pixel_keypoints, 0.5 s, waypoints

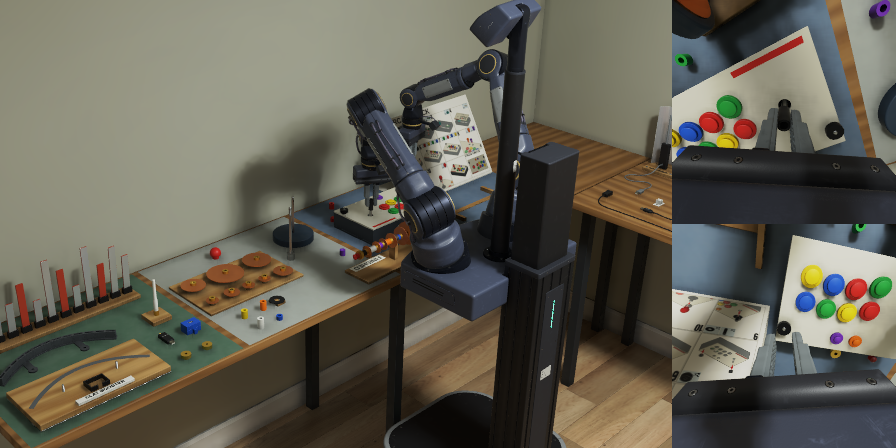R 246 -209 3180, -1 90 44, -53 37 -76, 19. L 111 -70 3040, -1 90 43, -98 9 -20, 14. Base. Camera 1372, 0 -90 -44

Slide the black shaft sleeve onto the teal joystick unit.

R574353500 L535419502530471502537471501
